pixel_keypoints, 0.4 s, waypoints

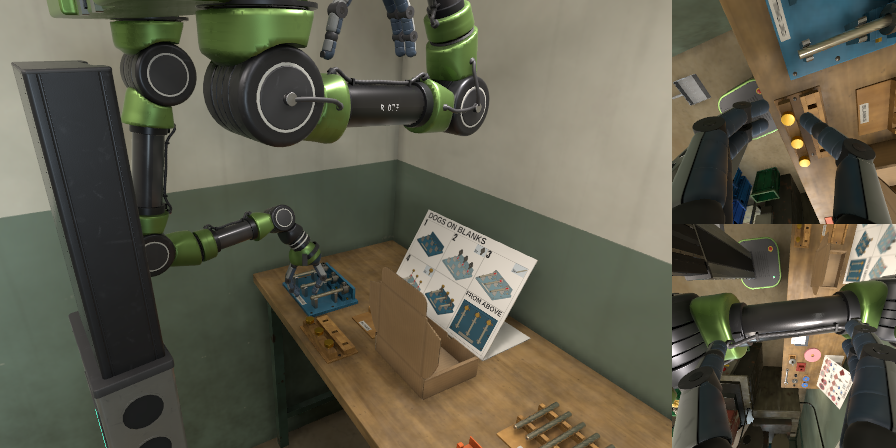R 49 -256 633, 0 92 39, 80 -24 55, 126, tips 0 -75 146, 12 74 147, -12 74 147. L -89 191 1274, -1 92 40, 100 -1 6, 34, tips 0 26 146, 12 -25 147, -12 -24 147. Base. Camera 1642, 0 -92 -39

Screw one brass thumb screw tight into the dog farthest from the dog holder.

R535115501492236501568234501 L474567481481621483466623477t500500500i500500500m500500500 B500500500
